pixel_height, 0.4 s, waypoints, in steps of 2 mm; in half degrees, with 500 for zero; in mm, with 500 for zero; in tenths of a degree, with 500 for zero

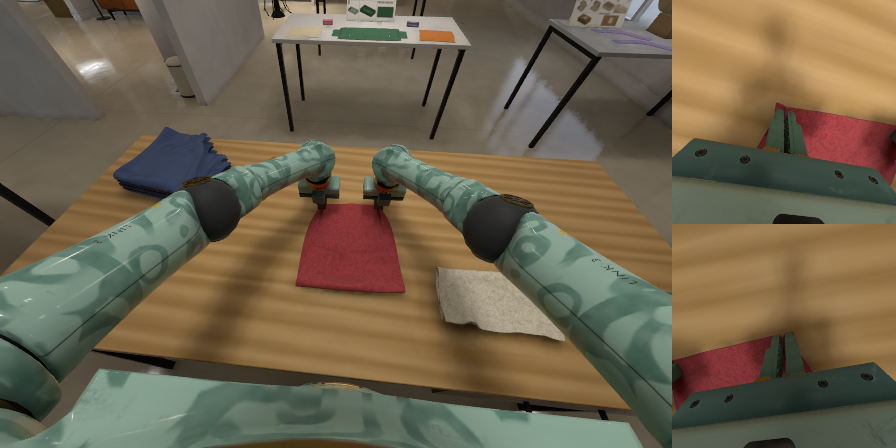R 133 565 503, 1 97 24, 100 0 -6, 6. L -44 565 504, 2 98 17, 100 0 -7, 4. Base. Camera 1421, 0 80 60, 100 0 0

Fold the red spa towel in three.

R379204435516500499494 L321203436517500499498 B500500500
